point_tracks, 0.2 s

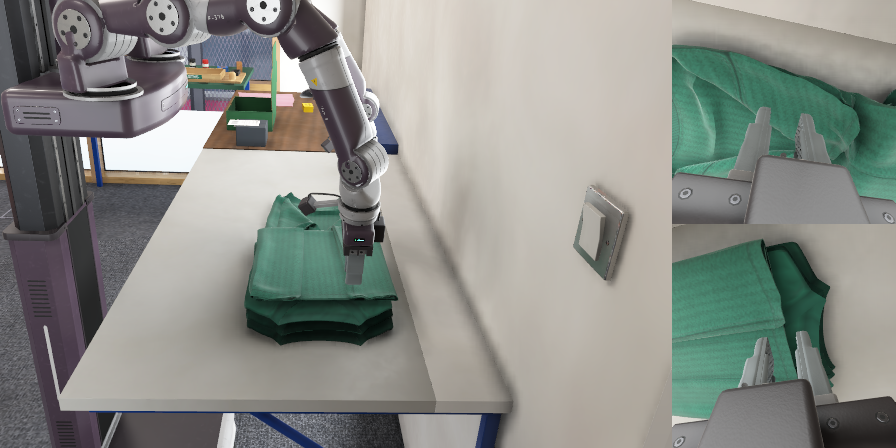R 31 87 1029, -5 82 57, 3 57 -82, 24. L 59 -76 1445, -4 89 45, 4 45 -89, 26. Base. Camera 632, 5 -91 -41
0: (357.2, 216.1, 0.961)
1: (351.6, 263.0, 1.048)
2: (353.0, 278.8, 1.011)
10: (361.2, 148.0, 1.391)
11: (358.9, 196.7, 1.424)
12: (357.5, 189.4, 1.465)
base: (0.000, 0.000, 0.000)

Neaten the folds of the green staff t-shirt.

0: (352.6, 208.7, 0.970)
1: (347.4, 257.2, 1.054)
2: (348.6, 272.1, 1.017)
10: (362.1, 146.3, 1.422)
11: (359.7, 194.2, 1.453)
12: (358.3, 187.4, 1.494)
